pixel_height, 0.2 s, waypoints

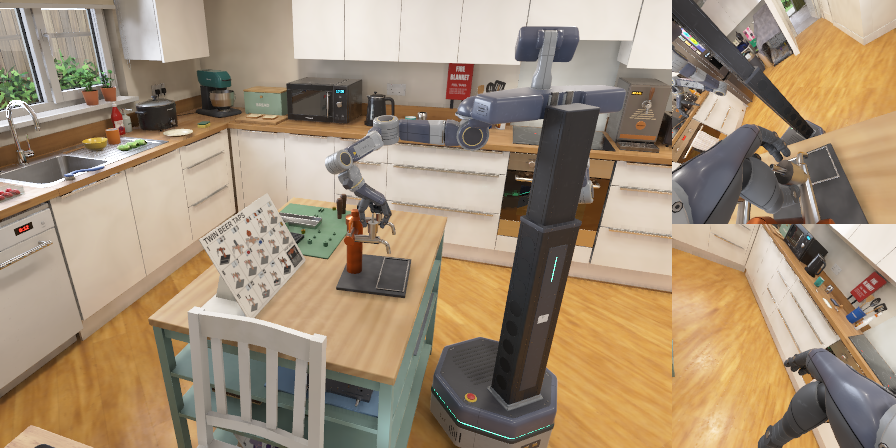R 950 621 1985, 0 100 0, -35 0 94, 96, tips 15 -12 123, 21 106 124, 4 106 125, -13 107 122, -28 104 102. L 122 631 1376, 1 100 -1, -100 1 2, 41, tips 15 -18 125, 23 -75 126, 6 -75 126, -10 -40 66, -22 -39 59. Base. Camera 877, 0 42 91, 100 0 0

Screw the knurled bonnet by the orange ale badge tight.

R546163256500500500500 L372223245501497501499t500500500i500500500m500500500r500499499l500500500 B500500500
